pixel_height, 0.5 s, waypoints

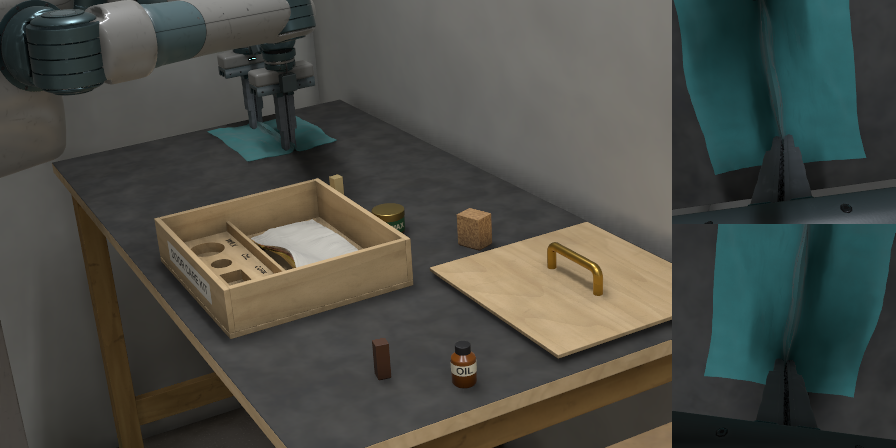R -163 727 2231, 0 100 0, 91 0 42, 3. L -244 727 2402, 0 100 0, -90 0 -43, 3. Base. Camera 741, -3 38 92, 100 9 0

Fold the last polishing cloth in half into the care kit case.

R286125052500500500497 L253105052500500500497 B500500500
